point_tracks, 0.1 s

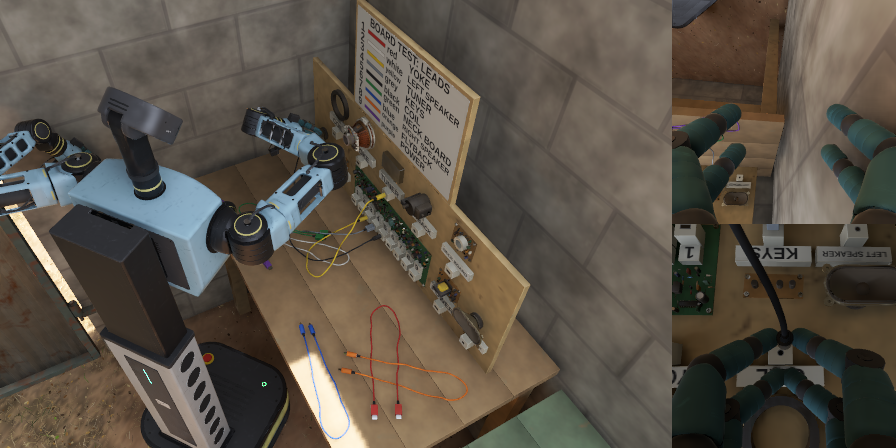R -65 -266 1667, 72 7 69, -49 -65 58, 7, tips 19 -11 131, 19 12 131, -19 5 130, -19 -6 130. L -722 -162 1642, 38 37 85, -58 -62 53, 65, tips 19 40 131, 19 -41 131, -19 -41 131, -19 40 131. Base. Camera 1318, 0 -66 -75
0: (282.7, 128.4, 1.584)
1: (315.8, 138.3, 1.659)
2: (311.6, 133.4, 1.675)
3: (0.019, -0.011, 0.131)
4: (0.019, 0.012, 0.131)
5: (-0.019, 0.005, 0.130)
6: (-0.019, -0.006, 0.130)
10: (62.5, 149.7, 1.541)
11: (89.7, 161.2, 1.665)
12: (99.5, 177.2, 1.620)
13: (0.019, 0.040, 0.131)
14: (0.019, -0.041, 0.131)
15: (-0.019, -0.041, 0.131)
16: (-0.019, 0.040, 0.131)
base: (0.000, 0.000, 0.000)

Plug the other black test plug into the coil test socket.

0: (287.7, 127.5, 1.593)
1: (320.1, 137.3, 1.668)
2: (317.1, 133.6, 1.680)
3: (0.019, 0.002, 0.125)
4: (0.019, -0.006, 0.122)
5: (-0.019, -0.011, 0.121)
6: (-0.019, 0.011, 0.121)
10: (62.3, 149.5, 1.541)
11: (89.5, 161.1, 1.665)
12: (99.4, 177.1, 1.620)
13: (0.019, 0.041, 0.131)
16: (-0.019, 0.042, 0.130)
